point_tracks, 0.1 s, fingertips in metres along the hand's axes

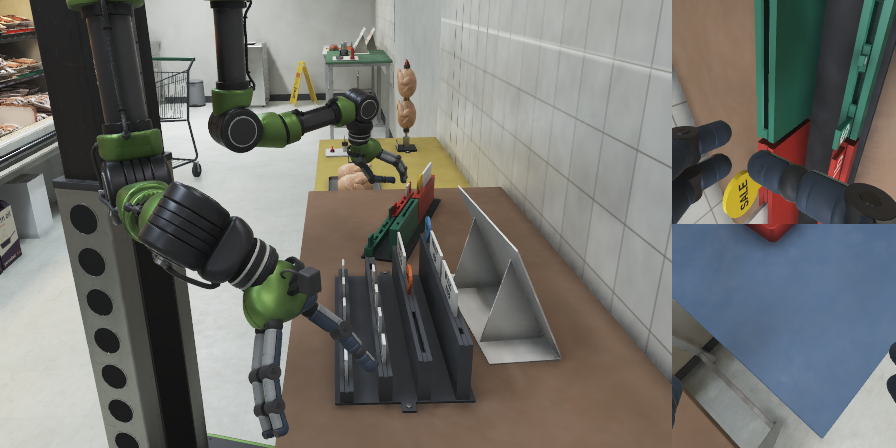R -14 183 650, 43 90 -8, -69 28 -67, 126, tips 0 -75 146, 12 74 147, -12 74 147. L 148 -110 1598, 62 74 27, -74 43 51, 12, tips 0 -12 133, 12 -41 147, -12 -41 147. Base. Camera 622, -2 -93 -37
0: (276.0, 290.3, 0.660)
1: (365.4, 359.8, 0.698)
2: (271.7, 421.1, 0.601)
3 thumb: (0.000, -0.075, 0.146)
4 index: (0.012, 0.074, 0.147)
5 middle: (-0.012, 0.074, 0.147)
10: (362.7, 148.8, 1.565)
11: (384.6, 185.4, 1.606)
12: (394.0, 179.8, 1.590)
13 thumb: (0.000, -0.012, 0.133)
14 index: (0.012, -0.041, 0.147)
15 middle: (-0.012, -0.041, 0.147)
base: (0.000, 0.000, 0.000)

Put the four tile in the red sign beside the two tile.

0: (275.9, 290.3, 0.659)
1: (365.4, 359.8, 0.698)
2: (271.7, 421.3, 0.601)
10: (358.4, 155.2, 1.497)
11: (381.3, 193.6, 1.536)
12: (391.2, 187.7, 1.520)
13 thumb: (0.000, -0.011, 0.133)
15 middle: (-0.012, -0.040, 0.147)
